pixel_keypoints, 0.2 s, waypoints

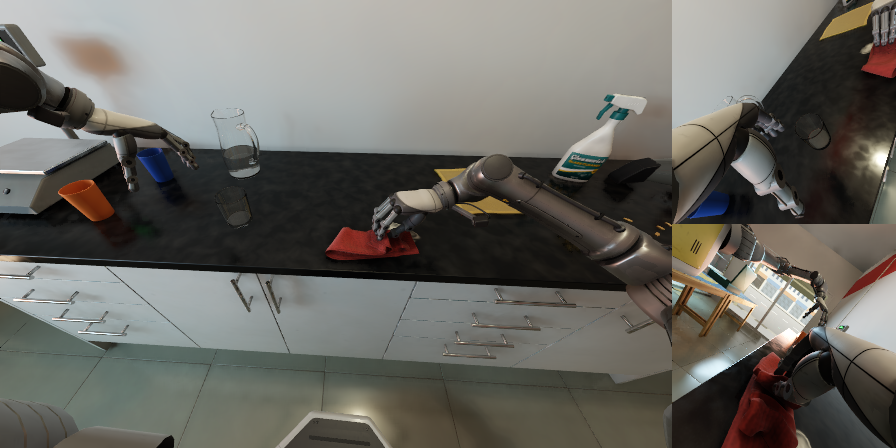R 119 26 554, -50 67 55, -86 -30 -41, 6, tips 17 39 134, 25 61 136, 7 62 136, -11 62 132. L -377 -109 494, 0 73 68, -57 56 -60, 104, tips 9 10 133, 25 -112 135, 7 -112 135, -11 -113 132. Base. Head 5 43. Camera 583, 0 -73 -68

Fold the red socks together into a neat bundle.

R580461500554518508540510492t498489499i500512499m500511499r500510499 L295339499t500500500i500500500m500500500r500500500 B500500500 E500500
